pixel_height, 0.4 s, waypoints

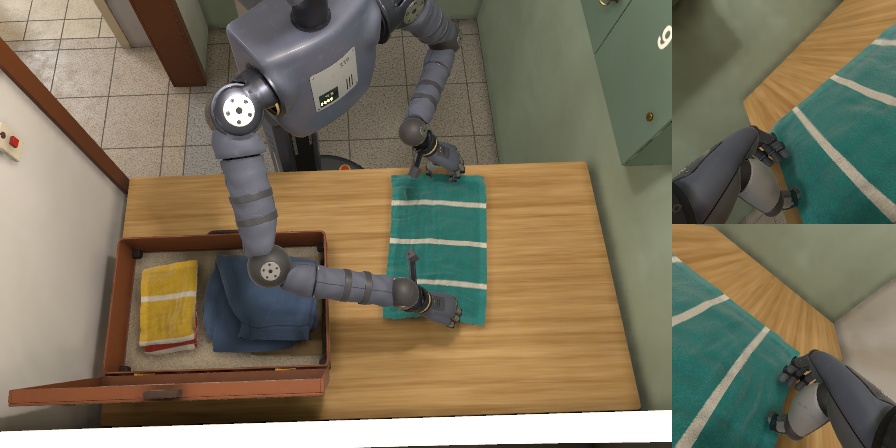R 236 1364 274, 1 100 0, 99 -1 -10, 44, tips 15 17 124, 21 76 125, 4 76 125, -13 77 121, -28 79 109. L 277 1365 660, 1 100 -1, -99 2 16, 44, tips 15 -17 124, 21 -77 126, 4 -76 125, -12 -77 122, -28 -79 109. Base. Camera 1402, -2 94 35, 100 2 0

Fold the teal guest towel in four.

R433309019500500500501t500500500i500500500m500500500l500500500 L439178018501500501501t500501500i501501500m500500500r500500500l500500499 B500500500
